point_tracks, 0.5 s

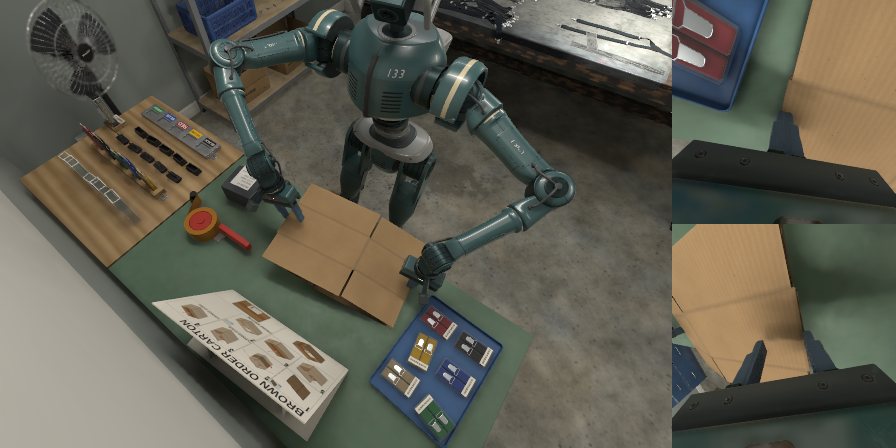R -134 -26 1027, 31 62 72, -83 -19 52, 52. L 226 180 997, -12 46 88, -88 -45 12, 0. Base. Camera 1830, -3 -52 -85
0: (274.6, 187.8, 0.940)
1: (300.9, 216.7, 1.009)
2: (283.1, 212.6, 1.046)
10: (424.3, 269.3, 0.891)
11: (407.2, 281.3, 0.998)
12: (413.2, 284.5, 0.995)
base: (0.000, 0.000, 0.000)

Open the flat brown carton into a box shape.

0: (277.6, 193.4, 0.959)
1: (303.8, 221.3, 1.025)
2: (286.9, 217.7, 1.063)
10: (421.6, 269.5, 0.901)
11: (404.4, 280.8, 1.008)
12: (410.4, 283.9, 1.006)
